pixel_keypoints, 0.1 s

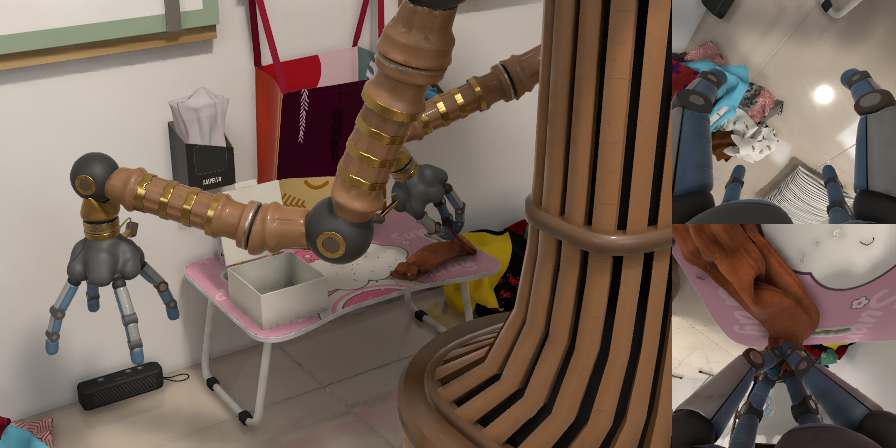R 243 11 2193, 53 66 53, 23 -72 66, 0, tips 0 -10 182, 11 -2 184, -5 10 184, -16 2 179. L -389 182 1759, 2 92 39, 85 -22 47, 195, tips 0 110 179, 110 0 179, 0 -110 179, -110 0 179. Base. Camera 1197, -2 -92 -39

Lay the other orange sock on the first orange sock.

R576462500606516501606509499t500517491i474503486m505475488r515498492 L271561500336630500219679500 B500500500
